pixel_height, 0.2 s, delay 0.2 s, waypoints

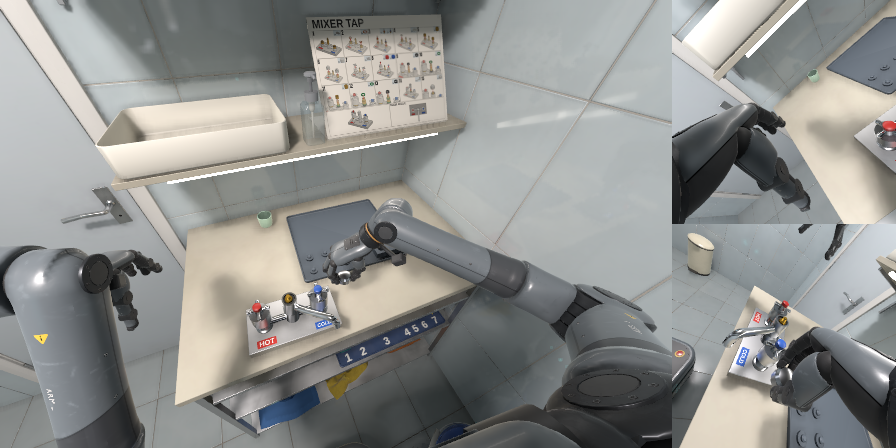R 22 540 376, -1 100 -1, -100 -1 -6, 27, tips 17 25 123, 25 66 124, 6 69 124, -14 42 57. L -368 409 249, 0 100 0, 26 0 -96, 96, tips 17 13 122, 29 -106 123, 6 -107 125, -18 -107 121. Base. Camera 681, 0 68 73, 100 0 0

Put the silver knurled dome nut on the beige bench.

R353283094500533500486t502521494i499491498m500489496r500500500 L141292272500500500500 B500500500
